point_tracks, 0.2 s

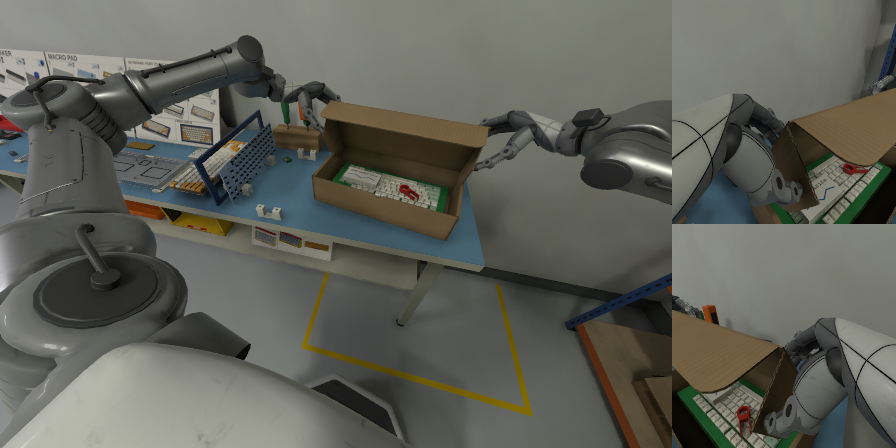R 323 -172 521, -63 31 72, 8 -89 45, 70, tips 12 7 133, 25 93 135, 7 94 135, -11 95 131. L -12 -286 626, 61 72 33, -67 69 -27, 58, tips 13 -15 134, 25 -89 136, 7 -88 136, -11 -85 132. Base. Camera 480, 0 -67 -74
0: (540.3, 115.7, 0.435)
1: (478.0, 164.1, 0.501)
2: (470.3, 135.4, 0.541)
3: (0.012, 0.007, 0.133)
4: (0.025, 0.093, 0.135)
5: (0.007, 0.094, 0.135)
6: (-0.011, 0.095, 0.131)
10: (302.6, 80.8, 0.587)
11: (321.3, 128.7, 0.616)
12: (340.1, 113.0, 0.636)
13: (0.013, -0.015, 0.134)
14: (0.025, -0.089, 0.136)
15: (0.007, -0.088, 0.136)
16: (-0.011, -0.085, 0.132)
base: (0.000, 0.000, 0.000)

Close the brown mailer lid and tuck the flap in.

0: (537.9, 120.6, 0.437)
1: (476.1, 167.6, 0.501)
2: (468.6, 140.2, 0.542)
3: (0.012, 0.009, 0.134)
6: (-0.011, 0.094, 0.131)
10: (301.8, 84.7, 0.590)
11: (320.1, 132.1, 0.615)
12: (338.9, 116.9, 0.638)
13: (0.012, -0.014, 0.134)
14: (0.024, -0.087, 0.136)
15: (0.007, -0.086, 0.136)
16: (-0.011, -0.084, 0.132)
